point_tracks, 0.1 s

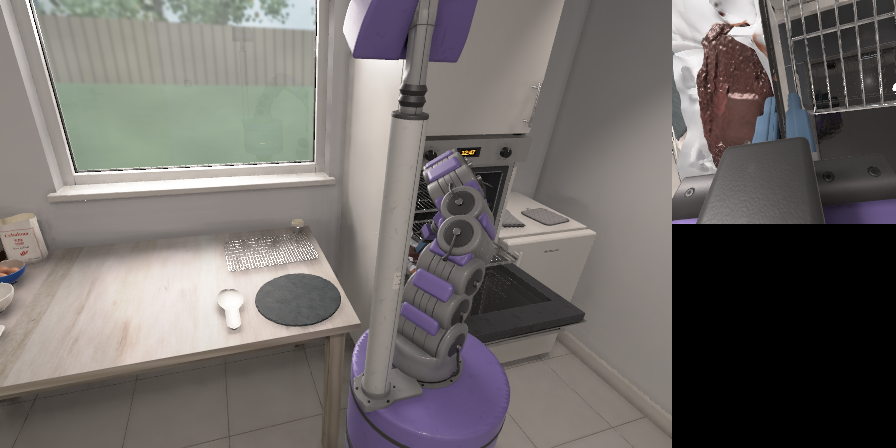R 322 97 1411, -34 61 71, 93 9 37, 10. Base. Camera 1649, 4 -90 -43
0: (437.2, 229.6, 1.326)
1: (416.8, 248.4, 1.406)
2: (423.4, 248.9, 1.417)
base: (0.000, 0.000, 0.000)

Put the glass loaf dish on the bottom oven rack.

0: (438.0, 228.9, 1.324)
1: (418.2, 247.7, 1.405)
2: (422.6, 248.2, 1.412)
base: (-0.004, -0.055, -0.005)
